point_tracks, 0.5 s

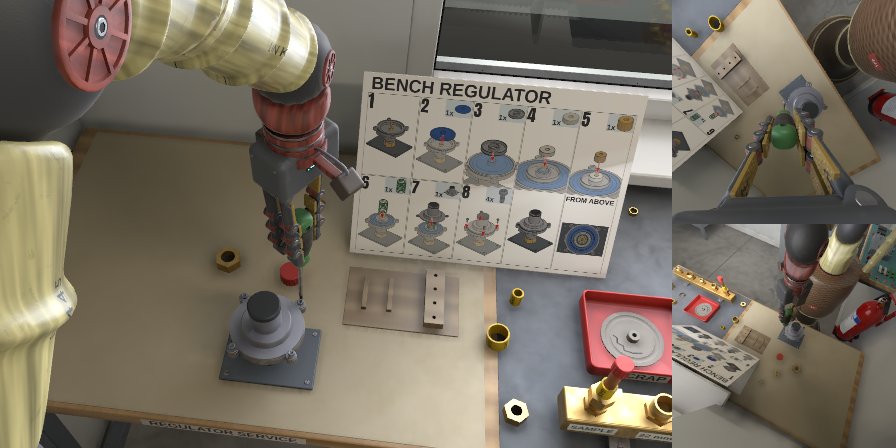R -45 15 872, 0 61 79, -68 58 -45, 30. Camera 950, 1 -61 -79
0: (295.4, 171.1, 0.776)
1: (313.3, 223.1, 0.883)
2: (285.1, 246.8, 0.860)

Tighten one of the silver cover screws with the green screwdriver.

0: (293.2, 173.6, 0.774)
1: (312.4, 242.4, 0.865)
2: (282.3, 232.3, 0.874)
